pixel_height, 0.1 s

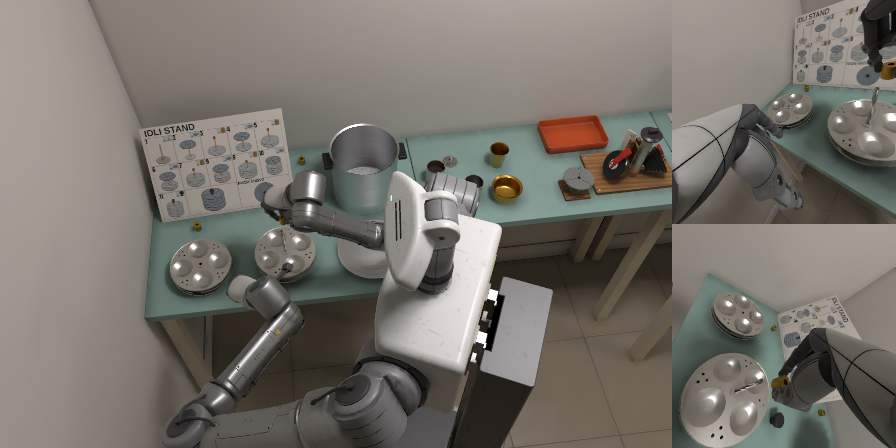R -211 1377 1019, 7 98 16, -91 0 41, 7, tips 16 35 134, 17 67 136, 7 48 68, -11 46 60. L -274 1419 805, 12 97 23, 89 0 -46, 61, tips 10 2 134, 16 -104 136, 7 -47 80, -11 -43 71. Base. Camera 1564, -4 81 59, 100 5 0

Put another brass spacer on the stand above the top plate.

R279223188499499499493t501509497i501491497m500500500r500499501 L255295145500500500501t500500500i500500500m500500501r500500501 B500500500
